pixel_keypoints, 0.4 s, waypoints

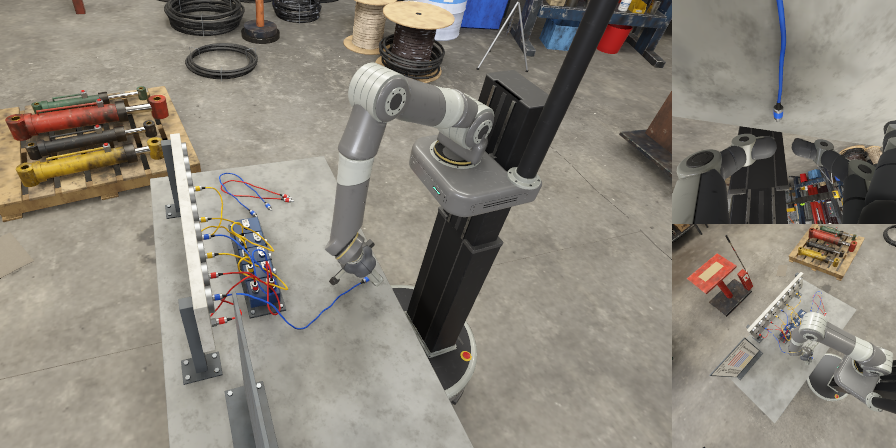R 91 138 1430, 25 32 92, -65 -65 40, 18, tips 0 -21 158, 30 124 157, 0 20 160, -30 125 157. Base. Camera 1989, 8 -72 -69

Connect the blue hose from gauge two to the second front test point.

R518572532529590530521577530t500499500i500500500m500500499 B500500500
